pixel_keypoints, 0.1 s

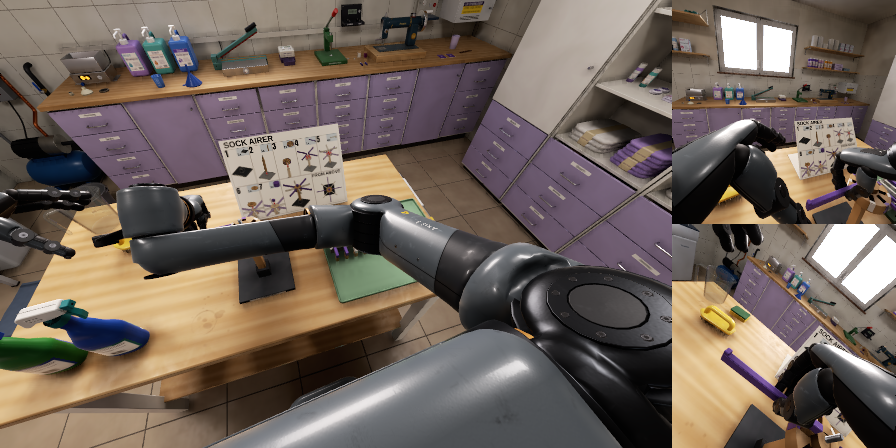R -326 20 557, -2 59 80, -35 -76 55, 5, tips 16 36 123, 24 58 124, 6 57 125, -14 43 56. L -480 -1 432, 63 21 75, 27 84 -47, 96, tips 17 13 122, 29 -106 123, 6 -107 125, -18 -107 121. Base. Head -20 52. Camera 716, 0 -62 -78

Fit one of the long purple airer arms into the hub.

R337465523364519522363511515t501515495i499493498m500491496r500500500 B500500500
